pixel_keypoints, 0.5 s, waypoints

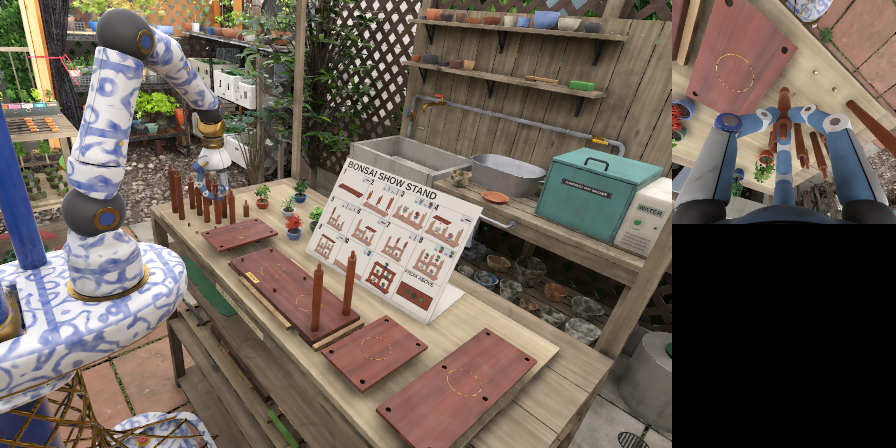R -353 -85 1182, -7 88 46, -74 -36 57, 13, tips 0 -14 145, 12 7 145, -13 7 145. Base. Camera 640, 8 -89 -46

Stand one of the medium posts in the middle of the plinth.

R405406356409473365405470360t500514492i482489488m517490489 B500500500
